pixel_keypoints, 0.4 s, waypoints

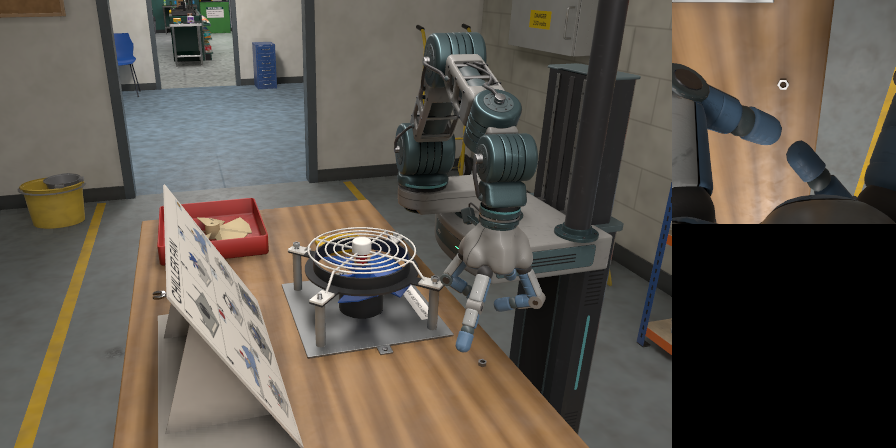R 245 145 951, 0 92 39, 86 19 -47, 13, tips 0 -16 127, 124 0 138, 0 16 128, -124 0 138. Base. Camera 597, -1 -92 -38

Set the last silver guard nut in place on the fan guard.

R652597531637688526654695532t500501500i500500500m500499500r500500500 B500500500
